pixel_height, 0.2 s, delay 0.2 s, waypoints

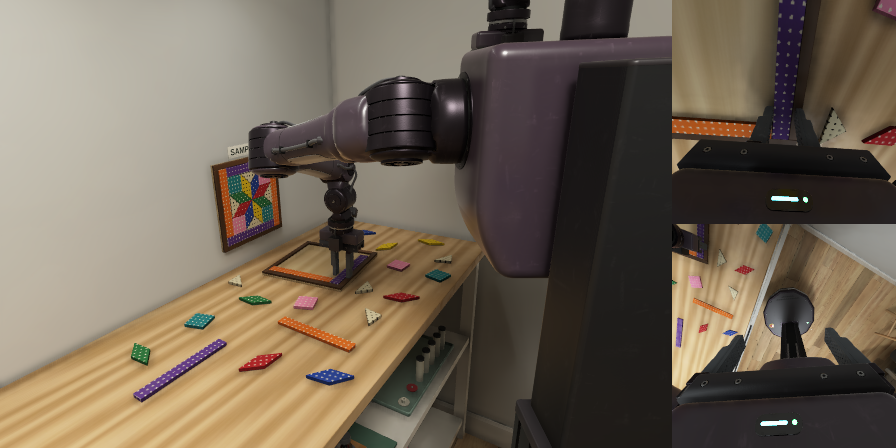R 301 56 803, 0 100 0, 100 0 -6, 110. L -1 501 1035, 0 100 0, 89 0 -46, 29. Base. Camera 528, -1 33 94, 100 4 0

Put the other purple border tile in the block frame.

R499102471500500500500 L336270035500500499500 B500500500
